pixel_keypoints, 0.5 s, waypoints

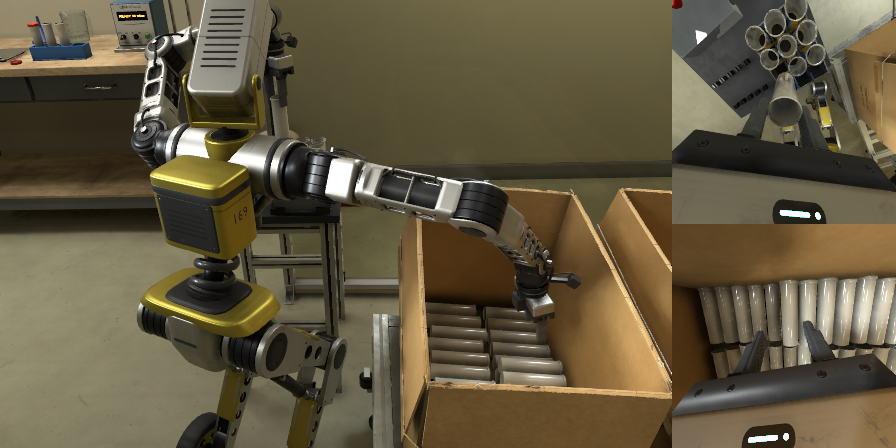R 467 237 1280, 25 78 57, 11 56 -82, 53. L -155 -327 1446, 6 86 51, 67 34 -66, 41. Base. Camera 1483, -4 -86 -51

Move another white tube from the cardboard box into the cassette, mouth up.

R690631545689670537696703538 L434246502445318506434312500 B500500500
